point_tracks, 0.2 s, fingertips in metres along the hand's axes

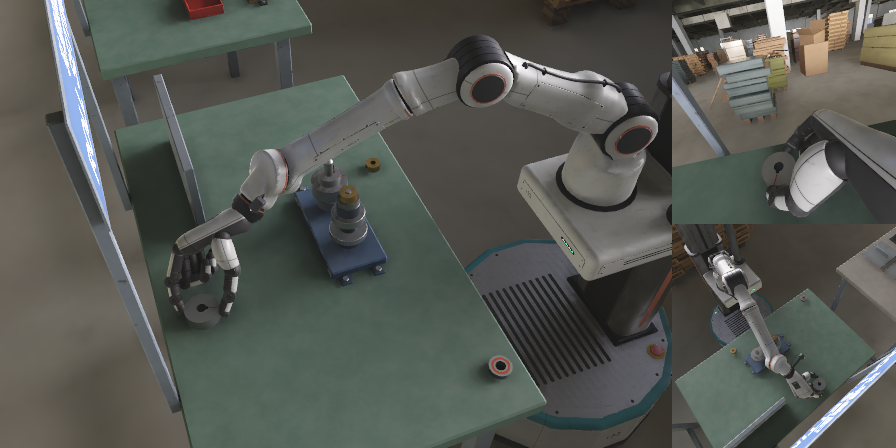R -255 155 1311, -3 100 9, -100 -3 5, 38, tips 21 24 177, 21 105 178, 9 62 90, -14 59 80, -31 59 73. Base. Camera 1111, -2 -66 -76
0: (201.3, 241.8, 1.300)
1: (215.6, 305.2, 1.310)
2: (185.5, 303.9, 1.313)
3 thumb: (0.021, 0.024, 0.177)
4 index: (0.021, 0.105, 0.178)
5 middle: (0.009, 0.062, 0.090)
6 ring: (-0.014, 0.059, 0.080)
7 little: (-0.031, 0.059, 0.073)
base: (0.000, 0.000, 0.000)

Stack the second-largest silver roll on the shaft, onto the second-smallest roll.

0: (200.6, 233.7, 1.287)
1: (212.2, 297.4, 1.298)
2: (189.2, 296.9, 1.299)
3 thumb: (0.023, 0.049, 0.173)
4 index: (0.024, 0.082, 0.173)
5 middle: (0.009, 0.064, 0.089)
6 ring: (-0.014, 0.061, 0.079)
7 little: (-0.031, 0.060, 0.072)
